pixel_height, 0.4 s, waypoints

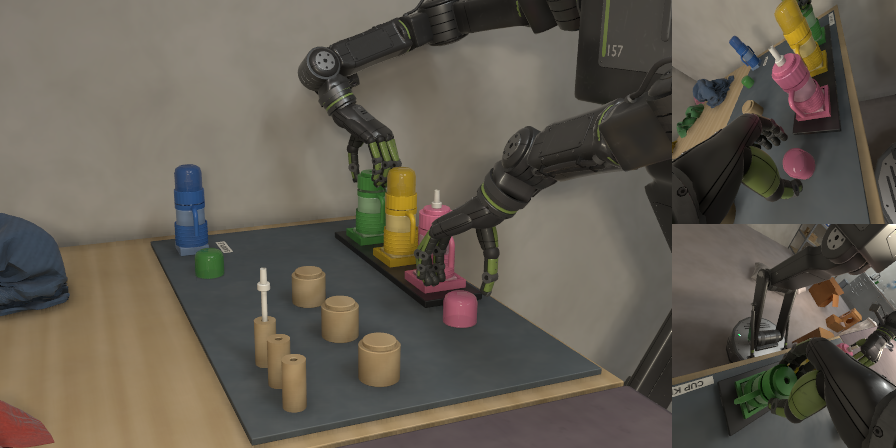R 65 330 1439, -1 100 1, 88 1 -47, 47, tips 14 16 124, 21 78 125, 4 78 125, -13 71 122, -28 73 109. L 178 398 1069, 0 100 0, 78 1 -63, 62, tips 15 -8 124, 21 -85 126, 4 -85 126, -13 -86 122, -28 -88 109. Base. Camera 470, 0 28 96, 100 1 0

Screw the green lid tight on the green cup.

R372178136499598501486t504539488i499476494m501485496r500500500l500500500 L460279072500500500499t500501501i500500500m500500500r500500500l500500500 B499500500
